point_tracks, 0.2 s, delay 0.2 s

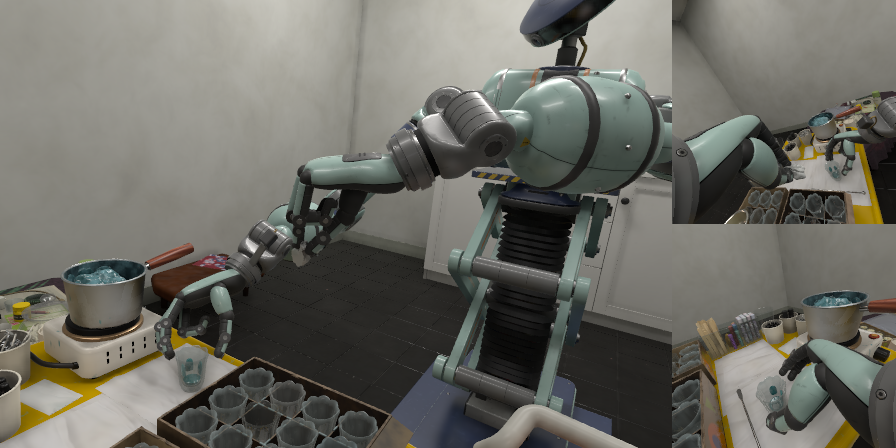R -212 188 641, 3 87 -48, -99 -5 -15, 56, tips 15 11 124, 24 82 125, 6 83 125, -10 41 66. L -35 20 494, -42 84 34, 91 41 11, 0, tips 14 -37 125, 17 -54 126, 7 -45 64, -10 -42 57. Camera 896, 8 -97 -22
0: (202.9, 273.6, 0.699)
1: (219.7, 348.1, 0.647)
2: (166.9, 348.0, 0.635)
3: (0.015, 0.011, 0.124)
4: (0.024, 0.082, 0.125)
5: (0.006, 0.083, 0.125)
6: (-0.010, 0.041, 0.066)
10: (349.6, 146.5, 0.453)
11: (312.4, 243.5, 0.495)
12: (296.6, 236.5, 0.492)
13: (0.014, -0.037, 0.125)
14: (0.017, -0.054, 0.126)
15: (0.007, -0.045, 0.064)
16: (-0.010, -0.042, 0.057)

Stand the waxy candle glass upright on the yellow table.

0: (201.5, 285.9, 0.690)
1: (213.8, 362.6, 0.636)
2: (169.1, 362.6, 0.627)
3: (0.015, 0.018, 0.124)
4: (0.024, 0.075, 0.125)
5: (0.006, 0.076, 0.125)
10: (349.7, 146.3, 0.453)
11: (312.5, 243.4, 0.494)
12: (296.7, 236.3, 0.492)
13: (0.016, -0.047, 0.122)
14: (0.018, -0.045, 0.123)
16: (-0.010, -0.042, 0.058)
